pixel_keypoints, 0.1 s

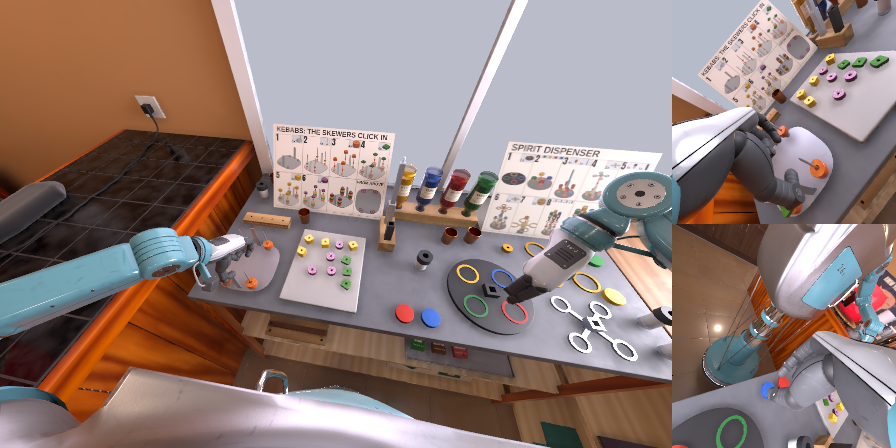R 356 137 437, 0 66 75, -89 35 -30, 10, tips 15 29 124, 16 65 125, 6 44 74. L -248 110 588, 0 66 75, -37 70 -62, 29, tips 15 -16 107, 16 -77 107, 6 -44 74. Base. Head 9 49. Camera 621, 0 -66 -75

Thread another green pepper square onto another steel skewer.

R727554500686597502674610498t499500500i499500500m500500499 L402519502408574500424550503t500500500i500500500m500500500 E500500
